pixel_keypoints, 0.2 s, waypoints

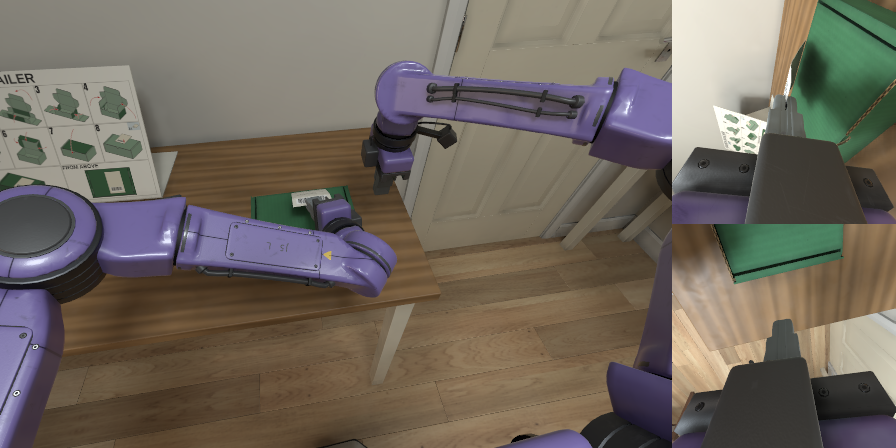R 88 -71 621, -3 54 84, -17 -83 53, 0. L -41 -37 606, -37 -44 82, 6 87 50, 0. Base. Camera 571, 0 -65 -76

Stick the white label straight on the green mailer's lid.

R525364533520441526519429526 L502530526479490520478480525 B500500500
